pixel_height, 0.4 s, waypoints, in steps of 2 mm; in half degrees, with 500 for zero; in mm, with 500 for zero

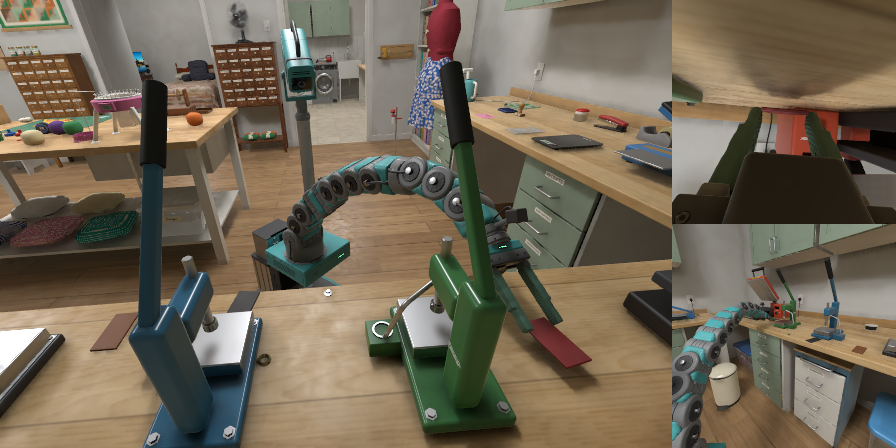R 306 401 359, 23 44 -87, 97 0 26, 44. Camera 1237, -3 50 87, 100 5 0

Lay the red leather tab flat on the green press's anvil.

R461266439502507501490
